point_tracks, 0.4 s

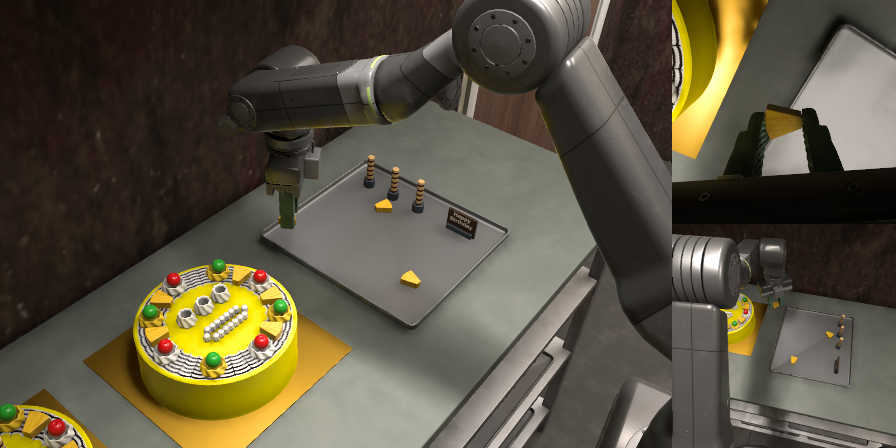R -70 -17 1091, -3 77 64, 10 -64 76, 28. Base. Camera 813, 3 -77 -64
0: (287.6, 145.4, 1.014)
1: (286.0, 221.9, 1.073)
2: (290.8, 202.0, 1.109)
base: (0.000, 0.000, 0.000)

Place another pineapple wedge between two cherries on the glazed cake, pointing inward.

0: (252.0, 171.4, 0.932)
1: (251.0, 252.5, 0.991)
2: (259.4, 230.7, 1.026)
